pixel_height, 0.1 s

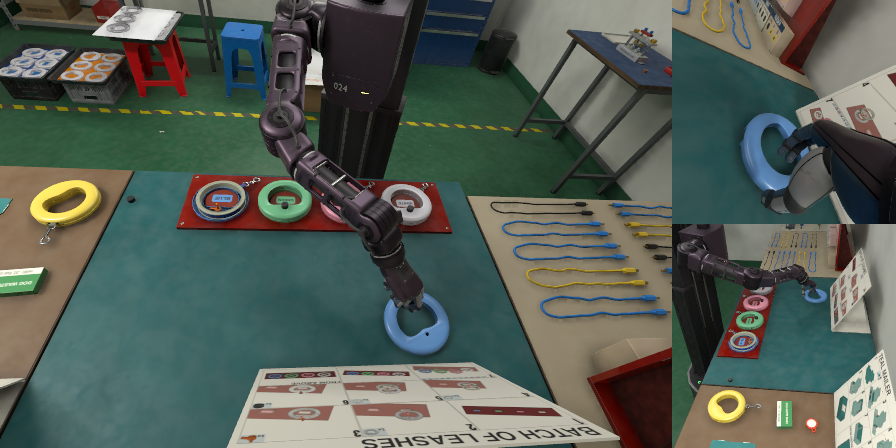R 195 605 311, 0 100 1, 75 0 -66, 42, tips 13 12 104, 20 66 105, 5 66 105, -8 34 55, -18 32 50. Base. Camera 648, 8 77 63, 100 -10 0

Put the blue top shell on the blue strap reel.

R397296037500500500499t500500500i500500500m500501500r500500499l500500500
